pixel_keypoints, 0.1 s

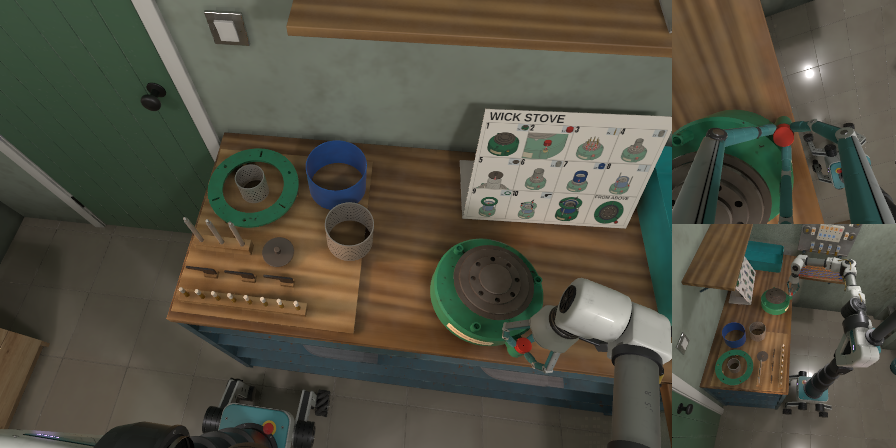R 404 261 909, 4 45 89, -81 54 -24, 26, tips 0 -20 199, 19 6 199, -15 13 199. Base. Camera 1893, -4 -45 -89

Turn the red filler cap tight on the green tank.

R708661499692675496679684503t500516495i479497493m513482493 B500500500
